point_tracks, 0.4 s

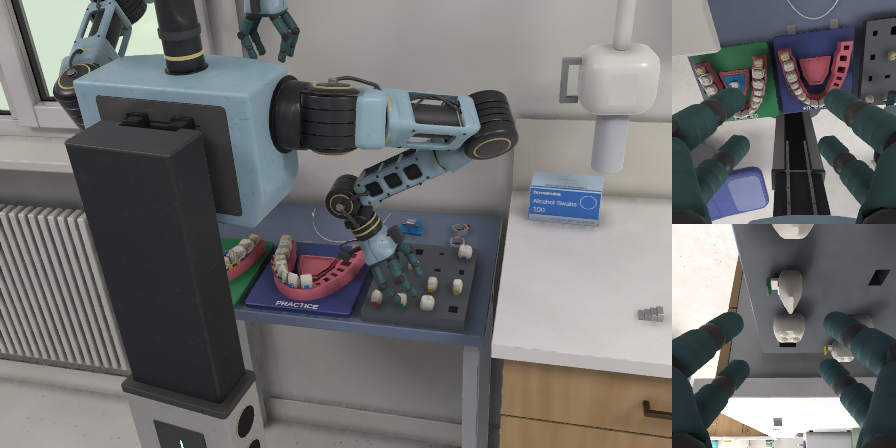R 141 119 1424, 56 78 30, 27 -50 82, 50, tips 19 -33 131, 19 33 131, -19 33 131, -19 -33 131. L -135 -358 1495, 8 86 50, 92 14 -38, 50, tips 19 33 131, 19 -33 131, -19 -33 131, -19 33 131. Base. Camera 913, -8 -86 -50
0: (373.5, 236.4, 1.389)
1: (402.8, 293.3, 1.396)
2: (409.3, 273.1, 1.453)
3: (0.019, -0.033, 0.131)
4: (0.019, 0.033, 0.131)
5: (-0.019, 0.033, 0.131)
6: (-0.019, -0.033, 0.131)
10: (263.0, -7.6, 1.435)
11: (285.2, 52.1, 1.482)
12: (255.8, 50.5, 1.508)
13: (0.019, 0.033, 0.131)
14: (0.019, -0.033, 0.131)
15: (-0.019, -0.033, 0.131)
16: (-0.019, 0.033, 0.131)
base: (0.000, 0.000, 0.000)

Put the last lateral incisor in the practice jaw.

0: (373.6, 244.4, 1.399)
1: (403.2, 299.1, 1.411)
2: (408.5, 282.0, 1.459)
3: (0.019, -0.026, 0.131)
4: (0.019, 0.027, 0.131)
5: (-0.019, 0.027, 0.131)
6: (-0.019, -0.027, 0.131)
10: (263.0, -7.6, 1.434)
11: (285.3, 52.1, 1.481)
12: (255.7, 50.5, 1.508)
